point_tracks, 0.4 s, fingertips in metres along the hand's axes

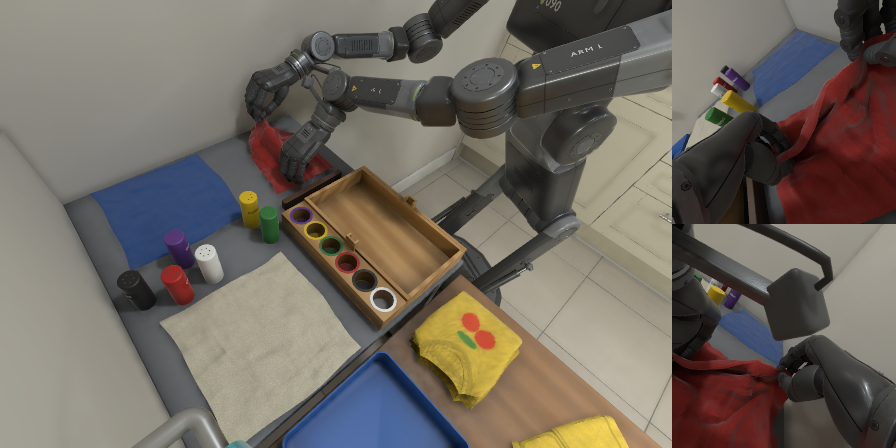R -186 -267 862, -44 77 47, -62 11 -77, 0, tips 15 49 120, 22 59 125, 4 57 124, -12 54 122, -28 56 109. L -98 -129 852, -12 61 78, 77 -44 46, 15, tips 16 -33 123, 21 -63 125, 4 -63 125, -13 -58 121, -27 -61 110. Base. Camera 608, 8 -62 -78
0: (277.9, 69.3, 0.806)
1: (263.6, 116.6, 0.869)
2: (257.3, 115.6, 0.854)
3 thumb: (0.015, 0.049, 0.120)
4 index: (0.022, 0.059, 0.125)
5 middle: (0.004, 0.057, 0.124)
6 ring: (-0.012, 0.054, 0.122)
7 little: (-0.028, 0.056, 0.109)
10: (297.0, 130.9, 0.758)
11: (301.0, 168.0, 0.860)
12: (289.6, 173.3, 0.844)
13 thumb: (0.016, -0.033, 0.123)
14 index: (0.021, -0.063, 0.125)
15 middle: (0.004, -0.063, 0.125)
16 ring: (-0.013, -0.058, 0.121)
17 little: (-0.027, -0.061, 0.110)
base: (0.000, 0.000, 0.000)

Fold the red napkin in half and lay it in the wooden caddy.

3 thumb: (0.019, 0.069, 0.109)
4 index: (0.020, 0.043, 0.119)
5 middle: (0.004, 0.050, 0.121)
10: (297.5, 131.7, 0.760)
11: (302.3, 168.3, 0.864)
12: (289.5, 174.1, 0.846)
13 thumb: (0.015, -0.029, 0.124)
15 middle: (0.004, -0.063, 0.124)
17 little: (-0.028, -0.061, 0.110)
